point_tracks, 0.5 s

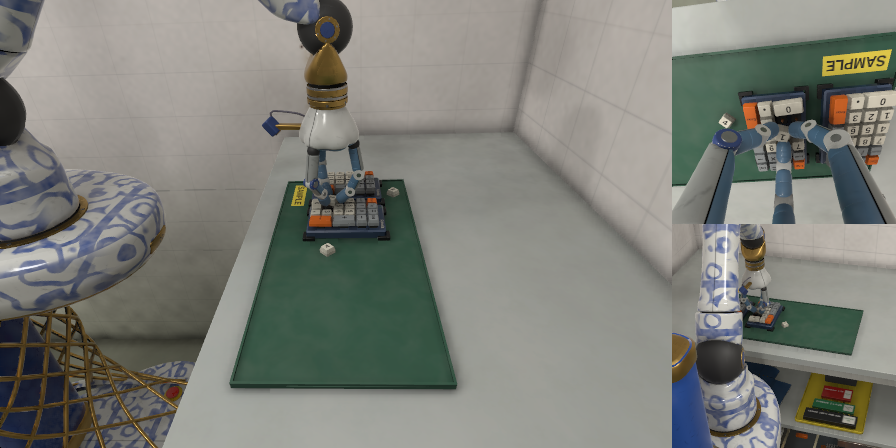R -8 -50 655, 3 85 53, 60 -44 67, 15, tips 0 -15 146, 13 7 146, -14 8 146. Base. Camera 372, -3 -84 -54
0: (327.4, 122.7, 0.591)
1: (323.6, 197.0, 0.644)
2: (336.3, 189.0, 0.667)
3: (0.000, -0.015, 0.146)
4: (0.013, 0.007, 0.146)
5: (-0.014, 0.008, 0.146)
base: (0.000, 0.000, 0.000)

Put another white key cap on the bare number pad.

0: (322.4, 120.2, 0.608)
1: (323.9, 191.7, 0.663)
2: (327.5, 186.5, 0.680)
3: (0.000, -0.013, 0.146)
4: (0.009, 0.005, 0.145)
5: (-0.010, 0.006, 0.145)
